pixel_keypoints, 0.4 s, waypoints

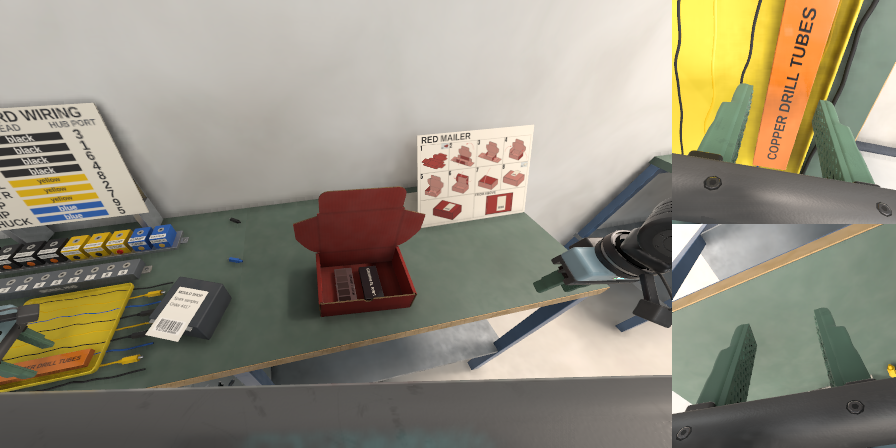R 428 120 462, -1 55 84, -100 2 -3, 45. L -618 276 486, 0 71 71, 20 69 -69, 46. Base. Head -1 45. Camera 588, 0 -71 -71

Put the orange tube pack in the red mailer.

R778551501 L155676549202731543222681539 B500500500 E499500
